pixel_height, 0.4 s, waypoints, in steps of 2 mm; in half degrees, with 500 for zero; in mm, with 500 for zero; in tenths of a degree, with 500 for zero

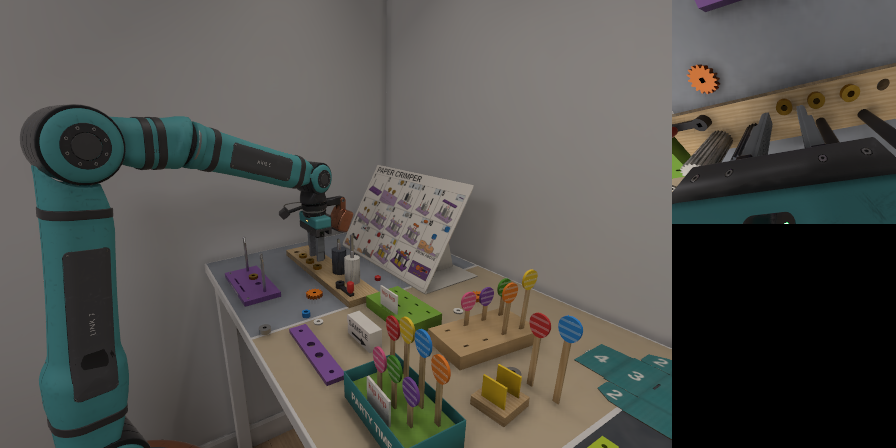R -70 419 1017, 0 100 0, -49 0 87, 36. Base. Camera 1281, -1 31 95, 100 4 0

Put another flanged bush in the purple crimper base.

R316263416 B500500500
